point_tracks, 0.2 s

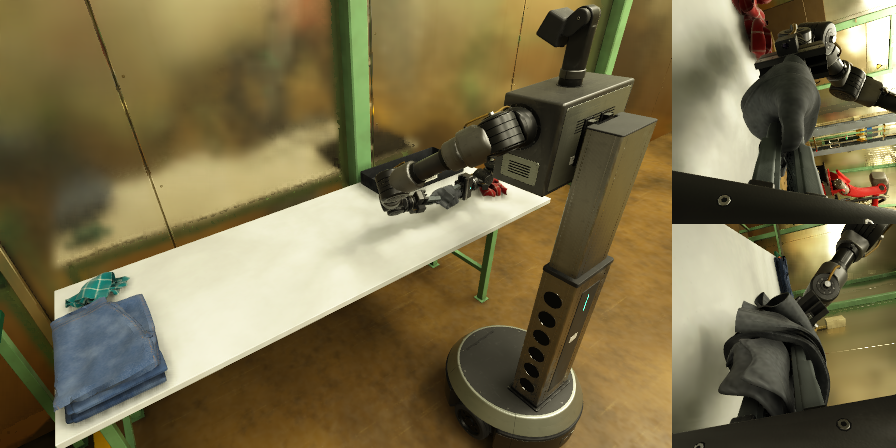R 497 -134 1733, -85 37 -38, -10 -81 -58, 15. L 435 -105 1699, 94 -13 31, 20 -52 -83, 7. Base. Camera 964, -7 -84 -54
0: (467.8, 183.5, 1.778)
1: (447.8, 196.0, 1.743)
2: (448.4, 189.1, 1.723)
10: (411.5, 201.8, 1.661)
11: (437.4, 196.8, 1.687)
12: (434.7, 200.4, 1.710)
base: (0.000, 0.000, 0.000)

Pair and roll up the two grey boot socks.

0: (467.7, 184.0, 1.780)
1: (447.7, 197.8, 1.748)
2: (448.4, 188.5, 1.721)
10: (411.5, 201.8, 1.661)
11: (437.3, 196.9, 1.688)
12: (434.8, 200.3, 1.709)
